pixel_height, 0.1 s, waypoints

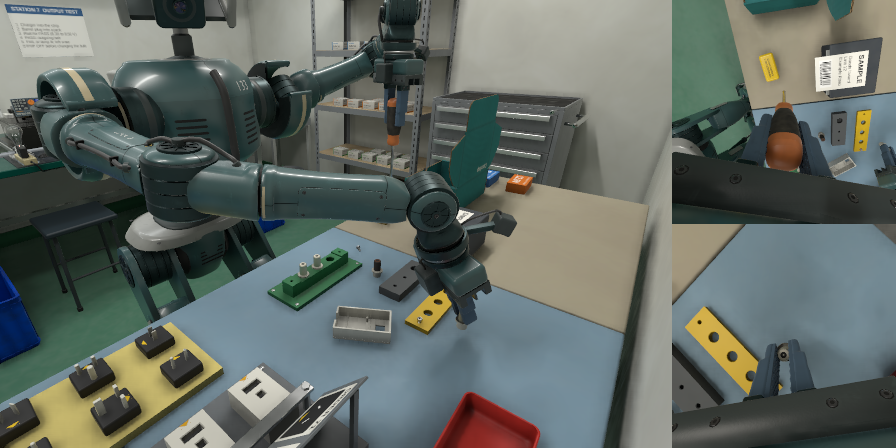R 192 364 444, 38 92 12, 29 0 -96, 12. L 128 142 826, -1 100 -1, 49 0 -87, 29. Base. Camera 413, 0 43 90, 100 1 0

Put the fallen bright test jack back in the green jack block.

R460288086500500499488 L393118270500500500471 B499500500
